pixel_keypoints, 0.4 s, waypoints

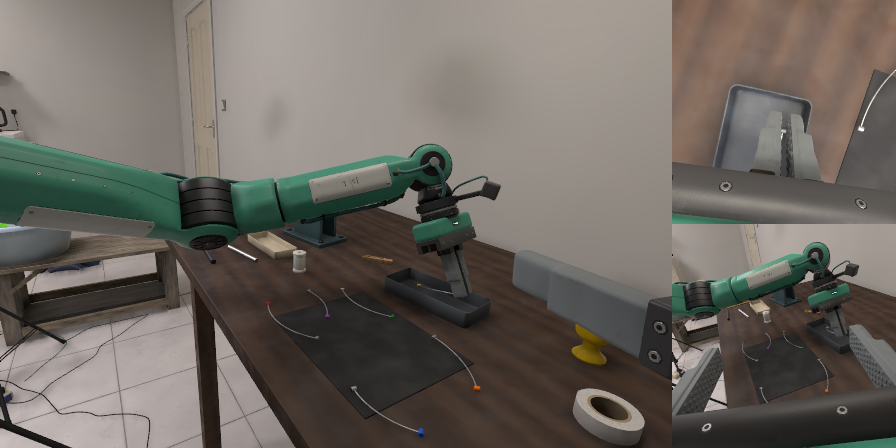R 164 22 208, -24 -20 95, 97 -7 23, 110. L 208 107 610, 27 96 -6, -73 16 -67, 6. Camera 1116, 4 -96 -27

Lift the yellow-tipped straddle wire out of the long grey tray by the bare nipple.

R952771501 L605455474622563476629558471
